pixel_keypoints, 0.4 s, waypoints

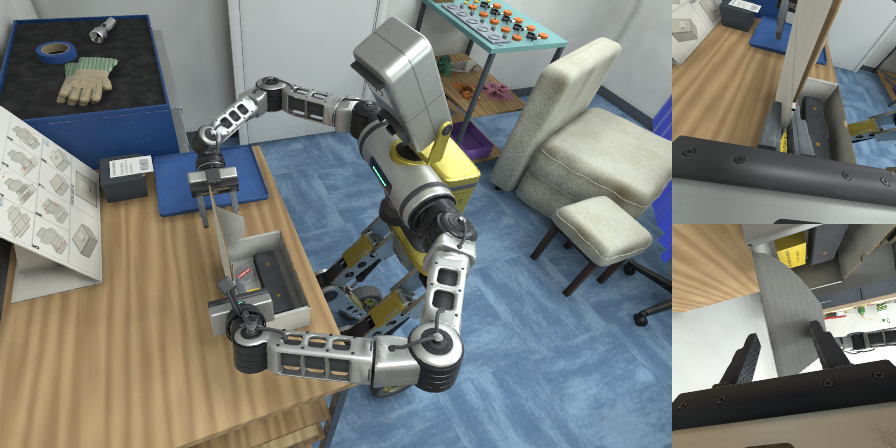R -269 -10 960, 25 94 -25, 94 -17 29, 60. L -210 127 842, -36 -36 86, 93 -20 31, 8. Base. Camera 902, 10 -67 -73

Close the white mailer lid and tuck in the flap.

R371436479375509485390504473 L407638501403588500392592502
